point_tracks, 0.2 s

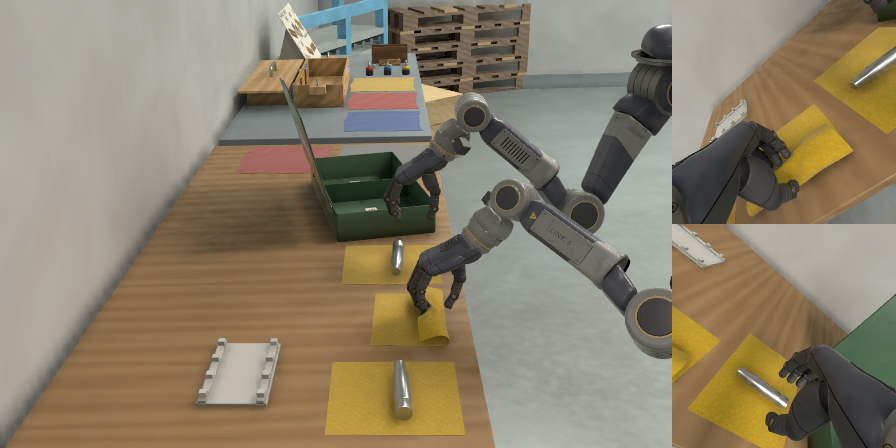R 160 -20 1574, 4 92 38, -100 1 7, 50, tips 15 14 124, 21 79 126, 4 79 125, -12 80 122, -28 81 109. L 181 138 1388, -4 92 39, 99 7 -7, 28, tips 15 -25 124, 21 -71 125, 4 -66 123, -13 -69 122, -28 -71 109. Base. Camera 1542, -4 -92 -38
0: (413.1, 157.2, 1.528)
1: (430.4, 213.1, 1.571)
2: (396.1, 213.6, 1.577)
3: (0.015, 0.014, 0.124)
4: (0.021, 0.079, 0.126)
5: (0.004, 0.079, 0.125)
6: (-0.012, 0.080, 0.122)
7: (-0.028, 0.081, 0.109)
10: (441.3, 238.7, 1.342)
11: (448.8, 300.5, 1.386)
12: (421.9, 298.5, 1.390)
13: (0.015, -0.025, 0.124)
14: (0.021, -0.071, 0.125)
15: (0.004, -0.066, 0.123)
16: (-0.013, -0.069, 0.122)
17: (-0.028, -0.071, 0.109)
base: (0.000, 0.000, 0.000)

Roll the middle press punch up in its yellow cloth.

0: (412.3, 157.5, 1.528)
1: (429.8, 213.4, 1.571)
2: (395.4, 213.9, 1.577)
3: (0.015, 0.015, 0.124)
7: (-0.027, 0.081, 0.109)
10: (441.0, 245.9, 1.347)
11: (453.0, 306.7, 1.391)
12: (423.8, 305.7, 1.396)
14: (0.021, -0.065, 0.125)
15: (0.003, -0.079, 0.131)
17: (-0.028, -0.072, 0.109)
